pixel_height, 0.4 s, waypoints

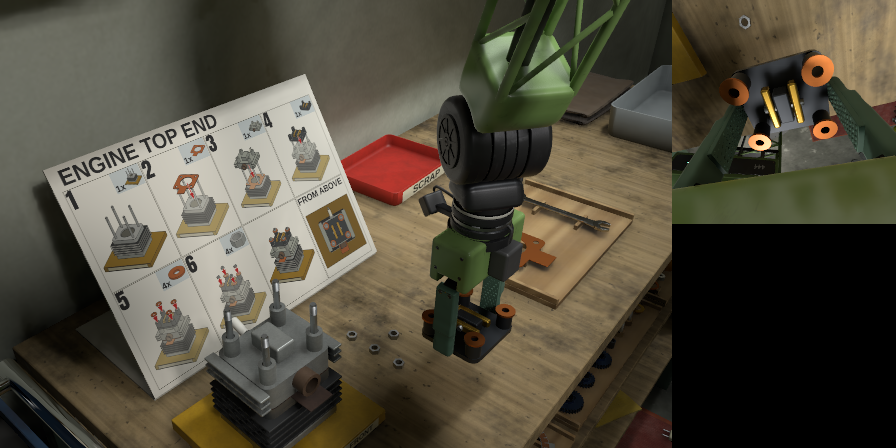R 149 520 594, 0 100 0, 68 0 73, 85. Base. Camera 614, -1 54 84, 100 1 0

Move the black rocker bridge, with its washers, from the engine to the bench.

R469342062500500500490 B500500500
